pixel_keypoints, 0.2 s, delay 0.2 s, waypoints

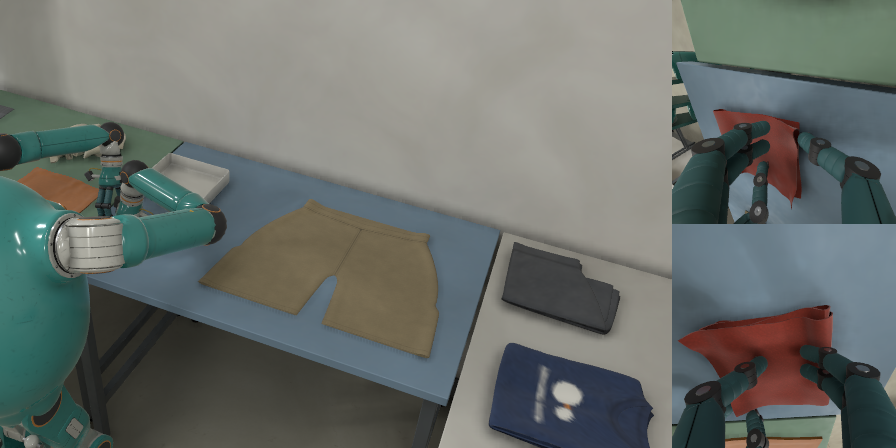R -581 44 1980, -28 74 61, -33 52 -78, 35, tips 0 -27 146, 12 25 146, -12 25 146. L -635 -19 2044, -2 98 18, 28 -16 95, 30, tips 0 24 145, 12 -23 147, -12 -23 147. Base. Camera 2093, 9 -80 -60

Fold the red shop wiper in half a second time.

R295474501295515499286529502t500500500i500500501m500500500 L276426497281487496273491499t500500500i500500500m500500500 B500500500
